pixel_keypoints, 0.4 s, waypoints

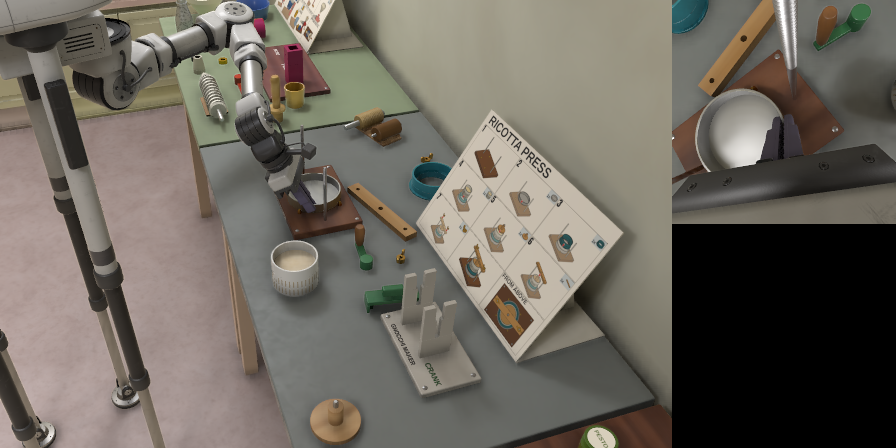R -58 -42 1554, 49 71 50, -12 63 -77, 3. Base. Camera 989, 0 -78 -63

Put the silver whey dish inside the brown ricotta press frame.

R444410500474463504471478496 B500500500
